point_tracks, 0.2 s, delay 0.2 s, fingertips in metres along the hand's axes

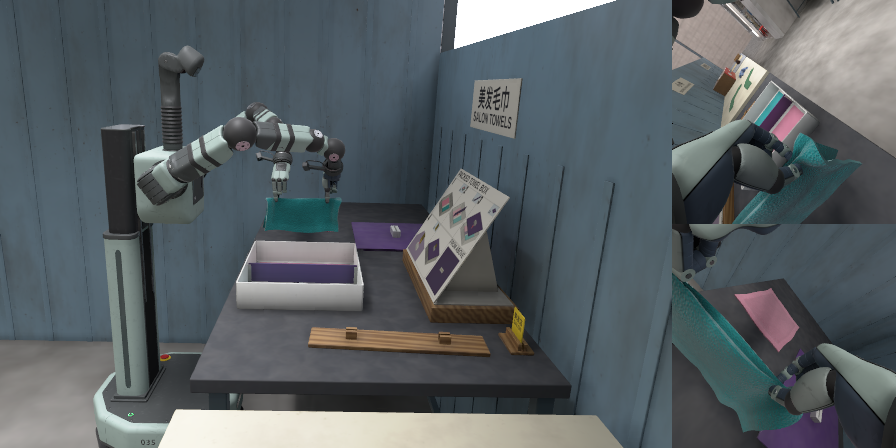R -28 -79 1680, -4 97 25, -2 -25 97, 0, tips 13 35 102, 13 52 104, 5 38 53, -9 36 47. L -192 -84 1673, -3 97 25, -2 -25 97, 0, tips 14 -30 103, 16 -46 104, 5 -38 53, -9 -36 47. Base. Camera 1329, 3 -97 -26
0: (327.7, 162.7, 1.650)
1: (326.4, 199.7, 1.670)
2: (326.4, 198.4, 1.690)
3 thumb: (0.013, 0.035, 0.102)
4 index: (0.013, 0.052, 0.104)
5 middle: (0.005, 0.038, 0.053)
6 ring: (-0.009, 0.036, 0.047)
10: (276.4, 160.8, 1.643)
11: (276.7, 196.7, 1.683)
12: (276.2, 198.0, 1.663)
13 thumb: (0.014, -0.030, 0.103)
14 index: (0.016, -0.046, 0.104)
15 middle: (0.005, -0.038, 0.053)
16 ring: (-0.009, -0.036, 0.047)
base: (0.000, 0.000, 0.000)

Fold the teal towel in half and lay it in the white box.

0: (328.9, 152.0, 1.604)
1: (327.6, 190.2, 1.625)
2: (327.5, 189.0, 1.644)
3 thumb: (0.014, 0.045, 0.098)
4 index: (0.015, 0.039, 0.100)
10: (275.9, 150.4, 1.596)
11: (276.3, 187.7, 1.636)
12: (275.7, 188.8, 1.616)
13 thumb: (0.014, -0.043, 0.098)
14 index: (0.016, -0.033, 0.099)
